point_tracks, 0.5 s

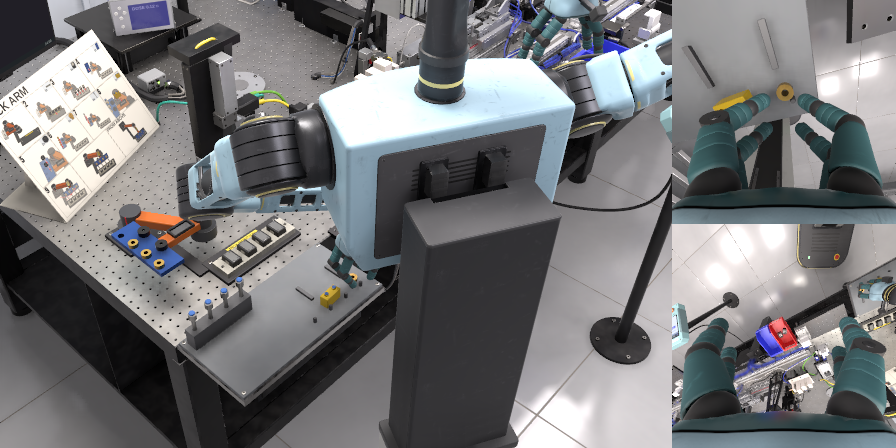R 401 -305 1366, 0 75 66, -95 20 -22, 112, tips 19 -66 131, 19 66 131, -19 66 131, -19 -66 131. L 43 102 1587, 1 75 67, 85 -35 38, 27, tips 19 22 131, 19 -22 131, -19 -21 131, -19 21 131. Base. Camera 1180, 0 -75 -67
0: (573.5, -12.1, 1.286)
1: (592.3, 46.4, 1.380)
2: (526.6, 57.6, 1.351)
3: (0.019, -0.066, 0.131)
4: (0.019, 0.066, 0.131)
5: (-0.019, 0.066, 0.131)
6: (-0.019, -0.066, 0.131)
10: (356.6, 229.2, 1.507)
11: (365.5, 267.8, 1.596)
12: (346.2, 276.4, 1.578)
13: (0.019, 0.022, 0.131)
14: (0.019, -0.022, 0.131)
15: (-0.019, -0.021, 0.131)
16: (-0.019, 0.021, 0.131)
base: (0.000, 0.000, 0.000)

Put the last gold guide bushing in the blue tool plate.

0: (573.3, -12.1, 1.286)
1: (592.2, 46.4, 1.380)
2: (526.5, 57.6, 1.351)
10: (357.0, 238.9, 1.525)
11: (365.9, 276.5, 1.614)
12: (346.7, 285.2, 1.596)
